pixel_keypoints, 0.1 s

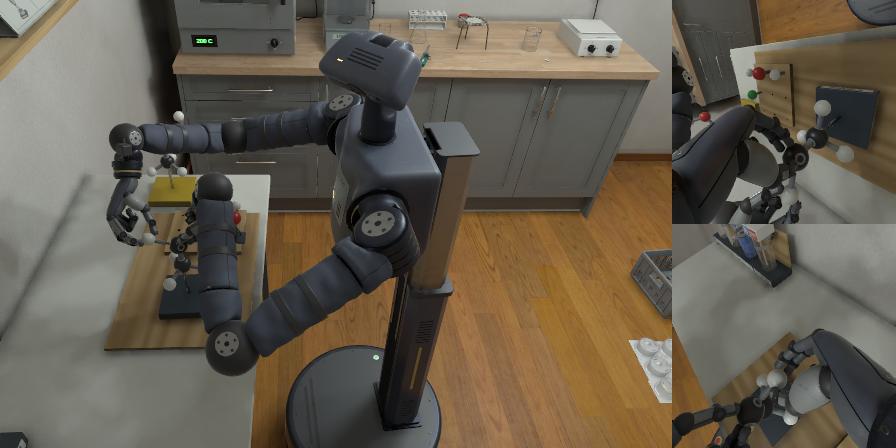R -432 28 1184, 58 78 22, -75 62 -22, 22, tips 15 27 124, 24 64 125, 6 62 125, -10 42 56, -22 41 51. L -343 34 1195, -75 55 37, -32 19 -93, 17, tips 15 -30 124, 24 -63 125, 6 -63 125, -10 -40 66, -21 -39 60. Base. Camera 1038, 4 -76 -65

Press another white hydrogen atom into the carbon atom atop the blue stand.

R276455501316512499307522502t501509498i499494499m500495498r500500500l501499500 L385477500346523503354519498t499500500i500501500m500500500r500500500l501500499 B500500500
